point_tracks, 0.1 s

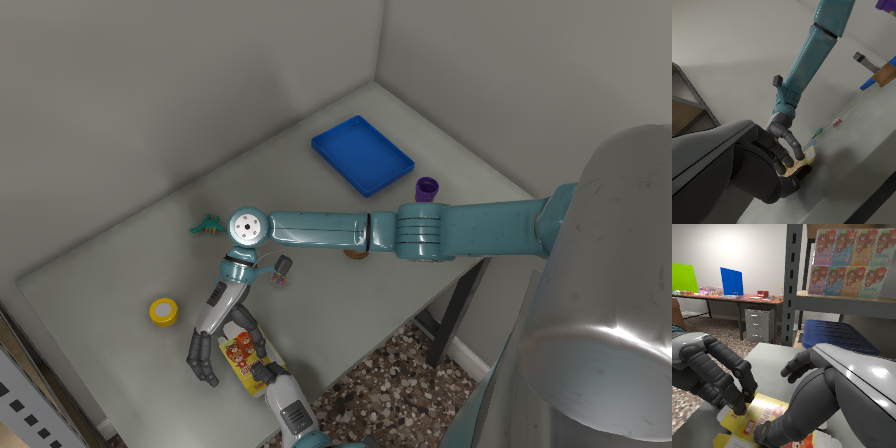R -161 226 964, 27 91 31, -81 39 -44, 73, tips 16 3 125, 21 90 125, 4 91 125. L -108 252 955, -46 -6 89, 36 90 24, 13, tips 15 -33 124, 21 -61 125, 4 -61 125. Base. Camera 940, 6 -61 -79
0: (210.0, 297.8, 0.928)
1: (259.8, 349.1, 0.985)
2: (208.9, 377.4, 0.944)
3: (0.016, 0.003, 0.125)
4: (0.021, 0.090, 0.125)
5: (0.004, 0.091, 0.125)
10: (297.6, 405.7, 0.848)
11: (271.1, 389.5, 0.959)
12: (263.2, 372.3, 0.951)
13: (0.015, -0.033, 0.124)
14: (0.021, -0.061, 0.125)
15: (0.004, -0.061, 0.125)
base: (0.000, 0.000, 0.000)

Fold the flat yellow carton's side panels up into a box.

0: (210.6, 298.2, 0.929)
1: (259.9, 349.6, 0.986)
2: (209.5, 377.6, 0.945)
3: (0.013, 0.003, 0.124)
10: (297.4, 405.8, 0.849)
11: (270.4, 388.5, 0.958)
12: (263.5, 373.7, 0.951)
13: (0.015, -0.036, 0.124)
14: (0.021, -0.058, 0.125)
15: (0.004, -0.058, 0.125)
